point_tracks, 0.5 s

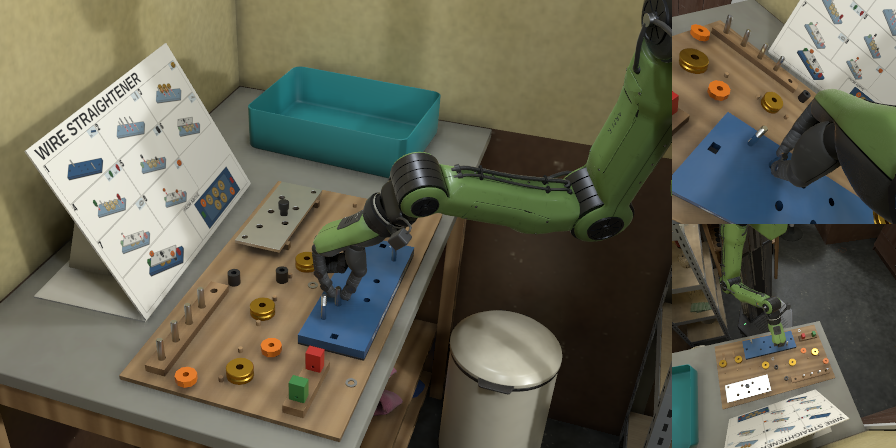R 3 98 1218, -2 83 55, -95 -19 26, 0, tips 15 36 124, 16 57 125, 6 44 63, -10 42 56. Base. Camera 808, 2 -83 -55
0: (338.7, 221.8, 1.151)
1: (343.6, 290.9, 1.215)
2: (330.7, 288.1, 1.220)
3: (0.015, 0.036, 0.124)
4: (0.016, 0.057, 0.125)
5: (0.006, 0.044, 0.063)
6: (-0.010, 0.042, 0.056)
base: (0.000, 0.000, 0.000)

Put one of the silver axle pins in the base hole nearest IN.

0: (332.7, 202.9, 1.134)
1: (340.7, 274.7, 1.197)
2: (322.3, 270.3, 1.205)
3: (0.015, 0.030, 0.124)
4: (0.015, 0.064, 0.125)
5: (0.006, 0.043, 0.066)
6: (-0.010, 0.041, 0.060)
base: (0.000, 0.000, 0.001)
